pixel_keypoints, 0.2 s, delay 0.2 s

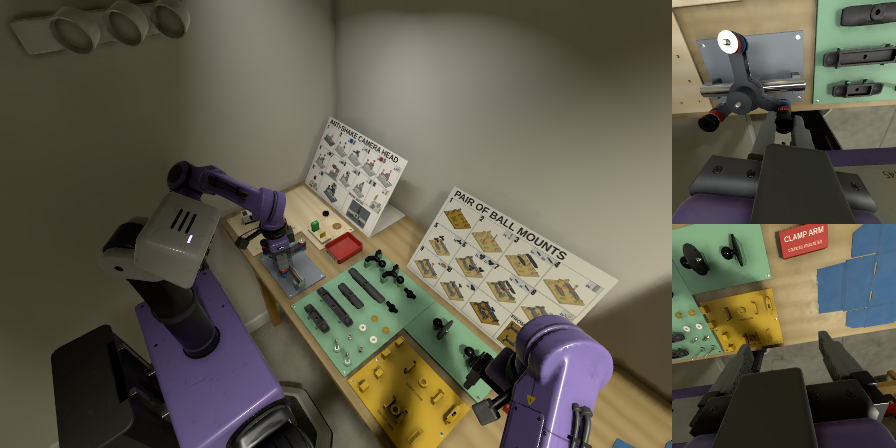R 272 306 514, 2 71 70, 61 55 -57, 94. L -155 106 877, 2 72 70, 38 64 -67, 25. Base. Camera 811, -2 -71 -70

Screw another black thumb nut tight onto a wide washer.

R691733500 L438513506447562508444550502 B500500500
